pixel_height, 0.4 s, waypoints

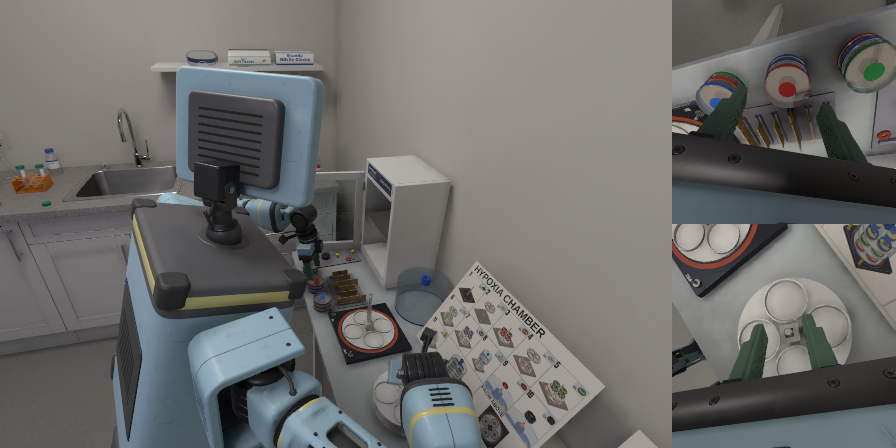R 189 735 578, 7 82 58, 99 2 -15, 37. L -61 757 1033, 15 99 -3, 22 0 97, 74. Base. Camera 850, 1 49 87, 100 -2 0

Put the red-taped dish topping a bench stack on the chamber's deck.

L316271083505511518500 B500499500
